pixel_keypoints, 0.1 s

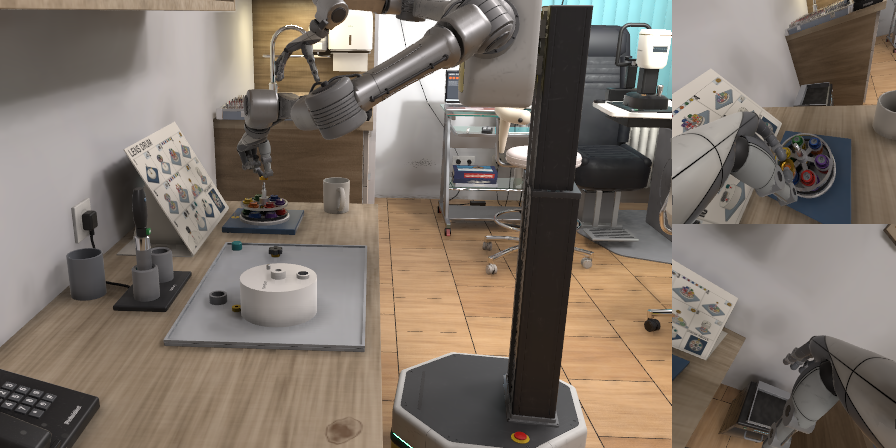R -119 -456 2110, -1 95 30, -96 -9 25, 104, tips 9 -10 133, 25 112 135, 7 113 135, -11 113 131. L -195 -128 1821, 20 91 36, 59 18 -79, 6, tips 17 -35 122, 18 -67 124, 7 -48 72, -11 -45 64. Base. Camera 574, 1 -95 -30

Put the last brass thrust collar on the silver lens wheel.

R461221500 L417363522428425524426424520t500496499i501505498m500500499r500499499
